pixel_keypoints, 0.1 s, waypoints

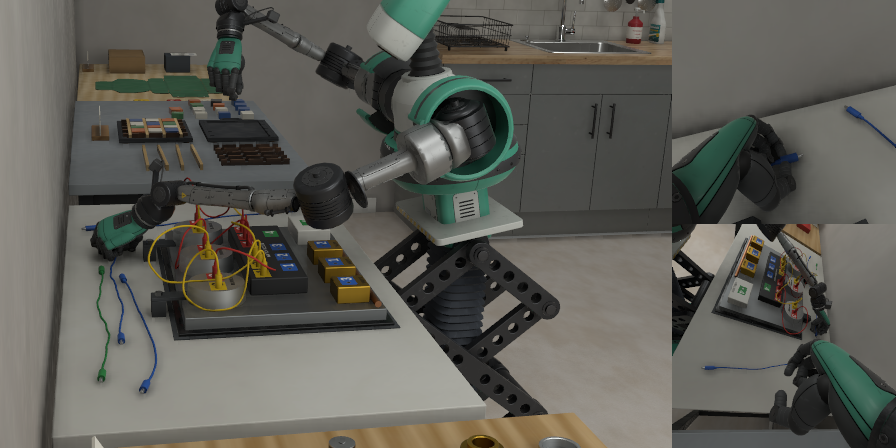R -232 -292 2377, 6 89 46, -13 46 -88, 12, tips 18 28 107, 18 66 108, 6 44 75, -10 40 66, -21 39 60. L -458 60 2112, -16 66 74, 97 -3 24, 0, tips 18 -34 106, 19 -56 108, 7 -44 67, -9 -40 60, -21 -39 54. Base. Camera 680, 4 -96 -29

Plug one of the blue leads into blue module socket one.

R395238500402307501399317498t500499501i500500500m500500500r500500500l501500499 L282444490285503490278503491t501497499i501503498m500499497r499499498l500499498 B500499500
